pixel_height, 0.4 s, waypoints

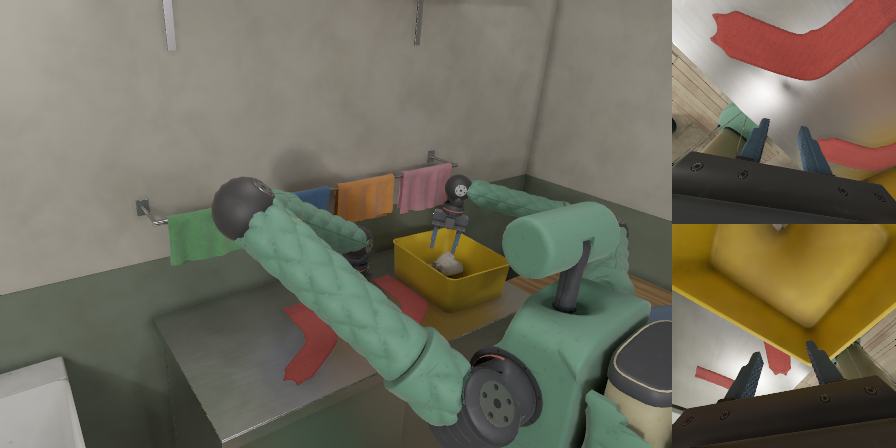R 381 740 1528, -16 98 -12, 96 13 -26, 60. L 72 787 1217, 0 100 0, 32 0 95, 40. Base. Camera 948, 1 40 92, 100 -3 0

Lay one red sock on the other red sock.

R435240236513506481500 L353307160 B500500500
